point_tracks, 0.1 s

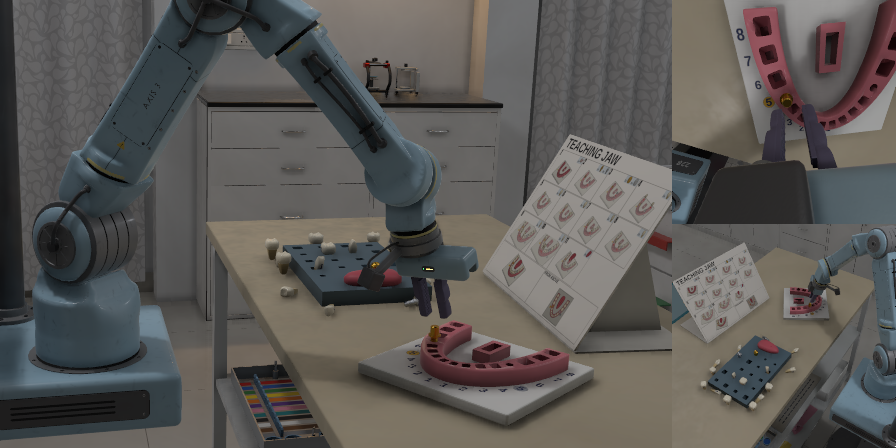R 126 112 1314, 20 91 35, 81 4 -58, 19. Base. Camera 494, 3 -97 -23
0: (412.2, 225.0, 1.272)
1: (415.4, 304.2, 1.326)
2: (440.2, 306.8, 1.303)
base: (0.000, 0.000, 0.000)

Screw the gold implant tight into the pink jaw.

0: (417.7, 224.9, 1.274)
1: (414.8, 307.9, 1.318)
2: (443.0, 306.5, 1.308)
